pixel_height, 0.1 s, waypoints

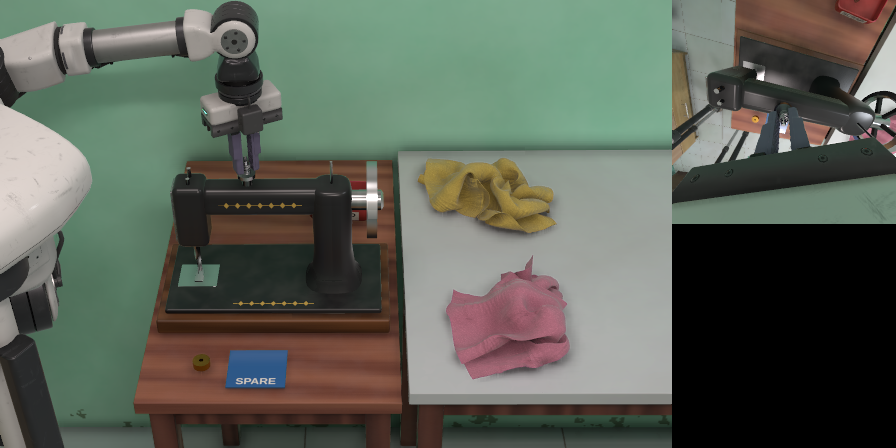R -155 951 1414, 0 100 -1, 90 0 44, 14. Camera 1212, -1 60 80, 100 2 0

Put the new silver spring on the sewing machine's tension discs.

R245162261500500500512
